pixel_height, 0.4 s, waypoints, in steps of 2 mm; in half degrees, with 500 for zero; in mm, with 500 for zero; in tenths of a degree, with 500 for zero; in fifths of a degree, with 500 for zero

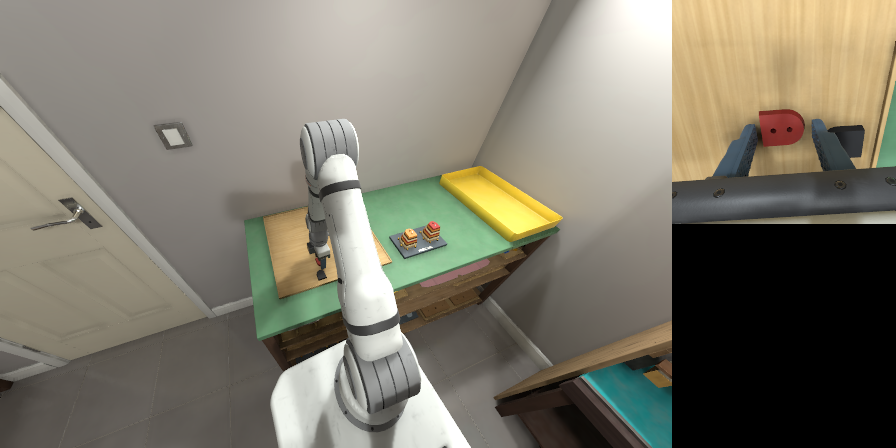R -64 755 545, 0 100 0, 40 0 -92, 55. Base. Head -25 45. Camera 1578, 0 71 71, 100 0 0

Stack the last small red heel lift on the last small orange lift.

R319259411500500500500 B500500500 E500500
